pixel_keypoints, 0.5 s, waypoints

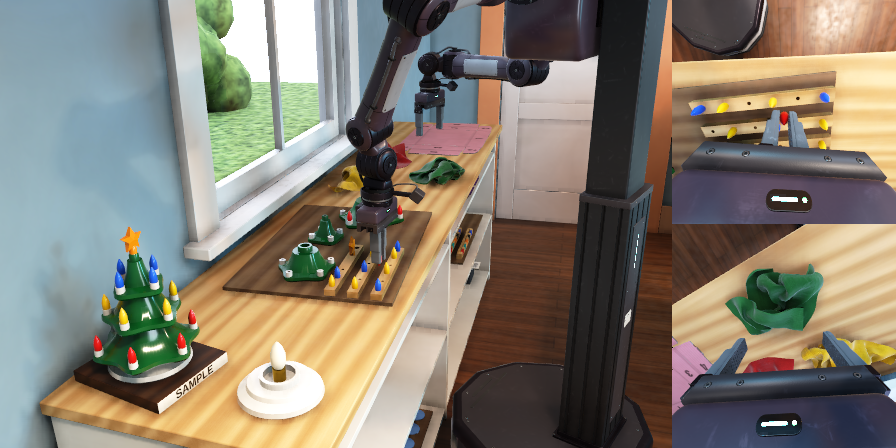R 306 -312 2105, 4 93 35, -64 30 -71, 110. L 91 68 1383, 4 93 35, -46 33 -82, 12. Base. Camera 626, -4 -94 -35

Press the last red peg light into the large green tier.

R592301500602351500581362500 L521416617520490618524486609 B500500500
